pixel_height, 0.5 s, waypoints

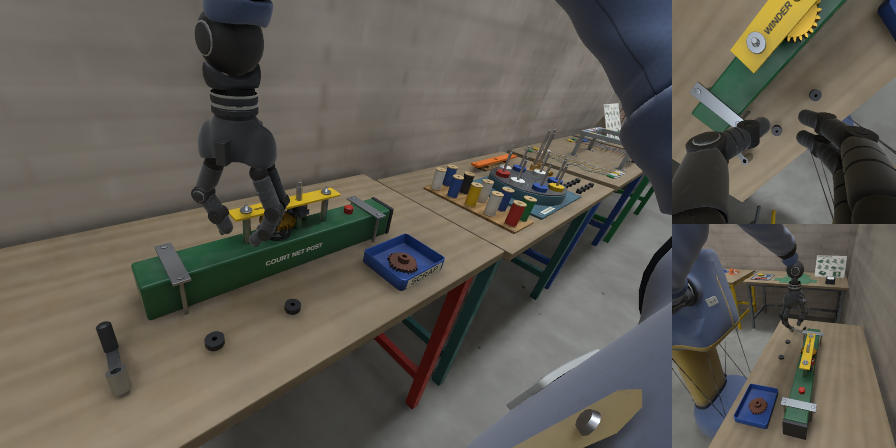R -121 285 443, 1 100 1, 98 -1 -19, 35, tips 0 -30 177, 15 28 178, -15 28 178. Camera 472, 6 51 86, 99 -11 0

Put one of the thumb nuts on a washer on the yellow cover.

R210289124499449501501t500499500i500500500
